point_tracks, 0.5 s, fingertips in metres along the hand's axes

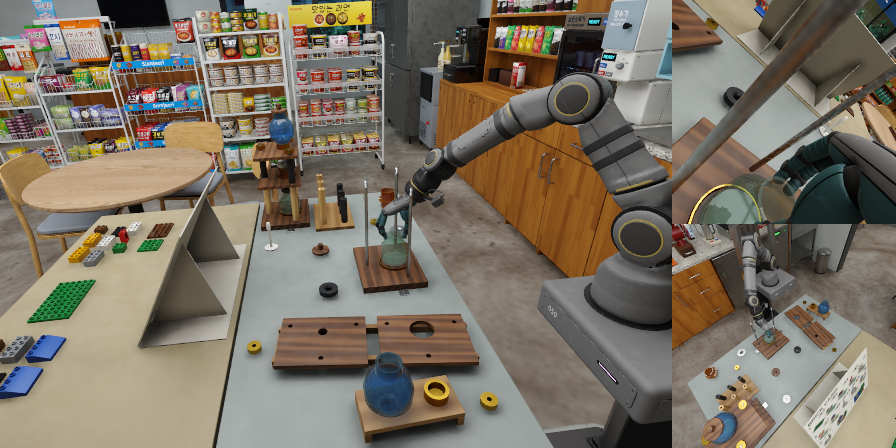R 154 28 1035, 5 89 45, -99 -1 12, 34, tips 13 15 104, 18 62 105, 3 62 105. Base. Camera 615, -5 -89 -46
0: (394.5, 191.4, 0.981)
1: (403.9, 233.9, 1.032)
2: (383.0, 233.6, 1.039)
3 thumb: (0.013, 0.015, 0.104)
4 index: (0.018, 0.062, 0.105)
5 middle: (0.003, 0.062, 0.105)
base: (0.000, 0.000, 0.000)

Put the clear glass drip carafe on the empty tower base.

0: (394.4, 195.1, 0.985)
1: (400.9, 237.2, 1.037)
2: (385.8, 237.0, 1.042)
3 thumb: (0.014, 0.035, 0.099)
4 index: (0.017, 0.049, 0.102)
5 middle: (0.004, 0.055, 0.103)
